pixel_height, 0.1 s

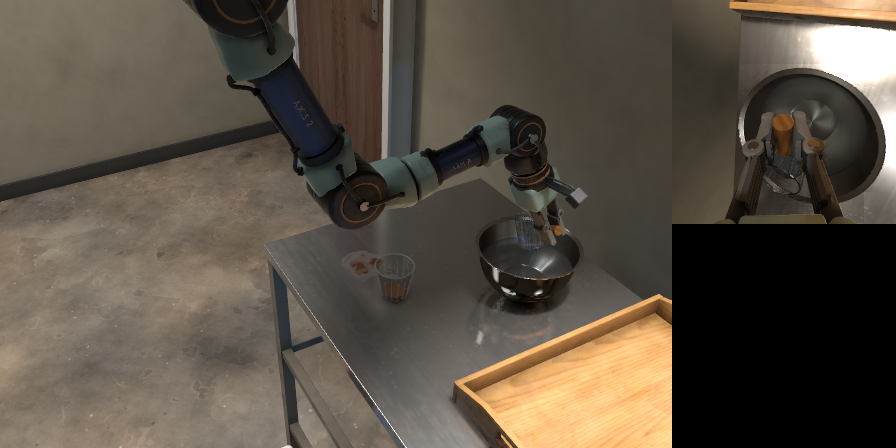R 371 729 1003, 41 91 5, -73 36 -58, 15. Base. Camera 896, -2 57 82, 100 3 0

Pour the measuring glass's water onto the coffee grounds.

R553229173516500508486
